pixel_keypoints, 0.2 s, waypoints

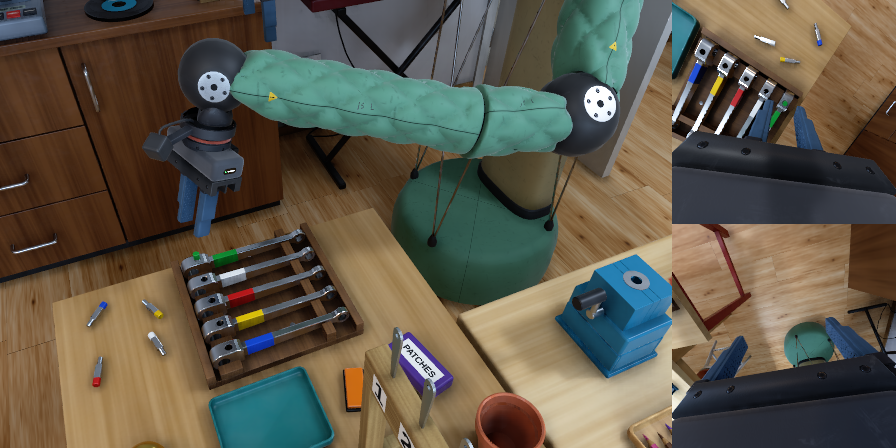R -137 -364 1021, -1 72 70, -40 -64 66, 110. L -198 -5 796, -25 84 49, -69 -50 52, 30. Camera 672, 1 -72 -69

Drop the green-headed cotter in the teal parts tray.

R416114500435218500412174500 L368379501346482500366509500
